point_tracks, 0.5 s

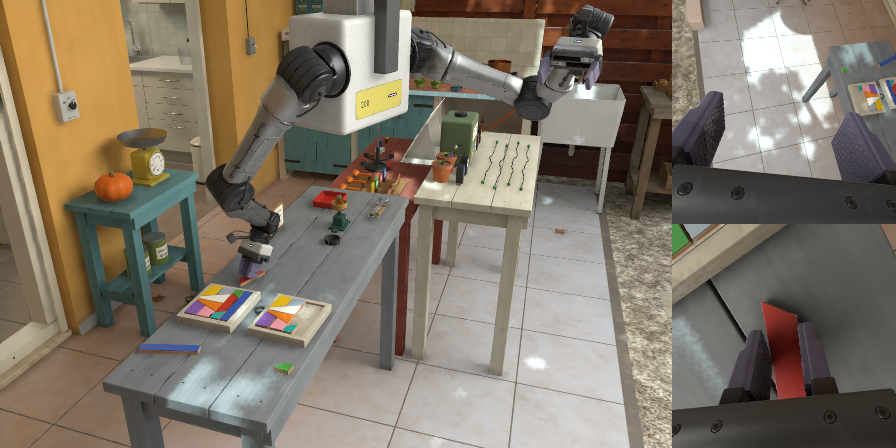R -278 153 1862, -32 95 2, -76 -27 60, 26. L 513 -328 1321, -50 80 -35, -78 -24 57, 94. Base. Camera 1801, -1 -91 -42
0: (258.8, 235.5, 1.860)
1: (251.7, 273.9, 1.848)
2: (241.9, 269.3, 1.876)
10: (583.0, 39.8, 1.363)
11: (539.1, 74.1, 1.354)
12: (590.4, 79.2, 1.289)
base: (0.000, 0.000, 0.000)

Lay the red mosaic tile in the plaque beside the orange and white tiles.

0: (259.2, 225.8, 1.838)
1: (248.5, 263.0, 1.836)
2: (244.4, 260.9, 1.848)
